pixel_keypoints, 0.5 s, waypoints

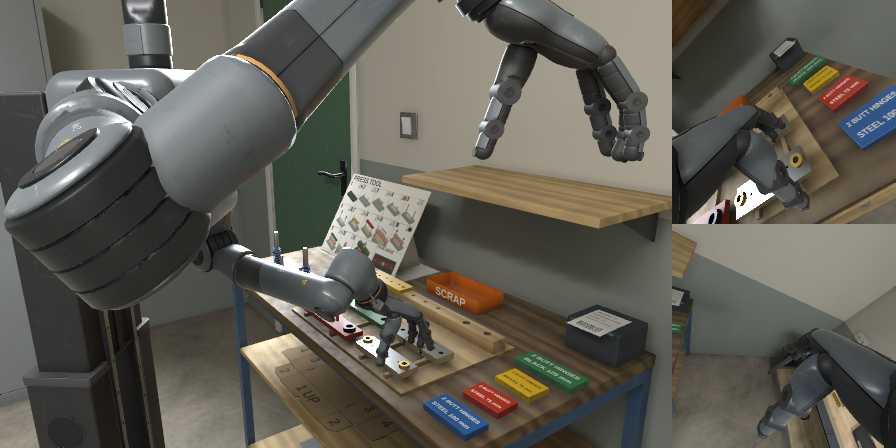R 199 -74 481, 3 96 27, 100 0 -9, 96, tips 17 -13 122, 29 106 123, 6 107 125, -18 107 121. L 136 255 1032, 6 96 28, -86 19 -48, 95, tips 17 10 123, 29 -106 123, 6 -98 125, -17 -93 123. Base. Camera 590, -3 -96 -27

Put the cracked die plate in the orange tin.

R722175500 L566600506547693509587671502t500493501i499513502m500503500r500498498 B500500500
